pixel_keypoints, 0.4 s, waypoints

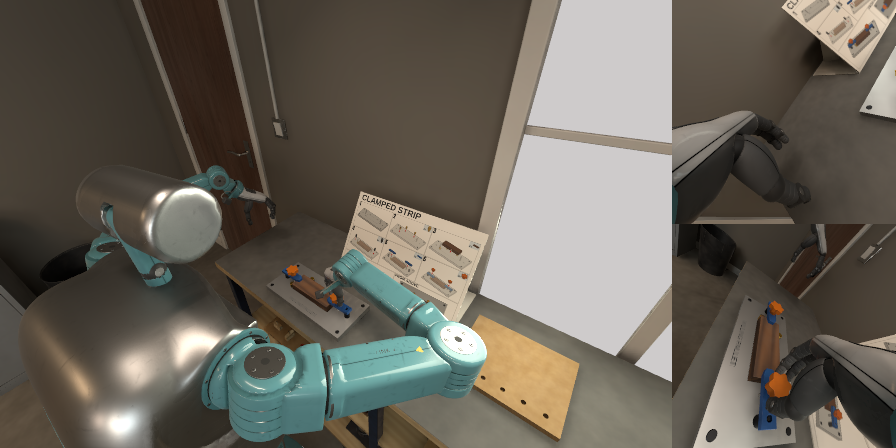R 1 214 891, 8 82 56, -34 -51 79, 32, tips 14 22 124, 23 69 125, 6 69 125. L -285 -22 1150, 7 82 56, -88 32 -35, 69, tips 15 -5 125, 24 -88 126, 7 -88 126. Base. Camera 760, -7 -82 -56

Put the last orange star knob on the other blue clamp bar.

R496560500497613508502600493t503515497i499495500m500492498 L418448500413495498437484502t500500500i500500500m500500500 B500499500
